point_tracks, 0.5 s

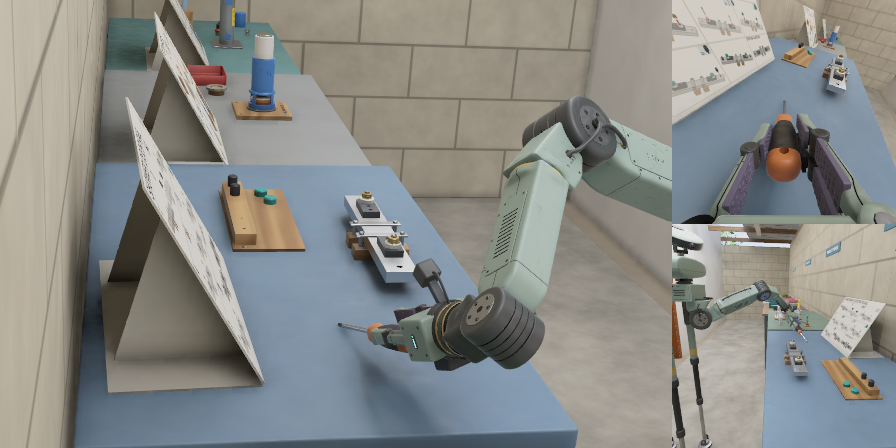R 76 137 1429, -43 10 90, 85 -30 44, 31. Base. Camera 681, 7 -94 -35
0: (442.2, 328.5, 1.322)
1: (377.6, 336.6, 1.418)
2: (410.3, 323.0, 1.440)
base: (0.000, 0.000, 0.000)

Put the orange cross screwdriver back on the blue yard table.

0: (446.6, 355.9, 1.331)
1: (392.5, 359.4, 1.434)
2: (405.2, 353.8, 1.443)
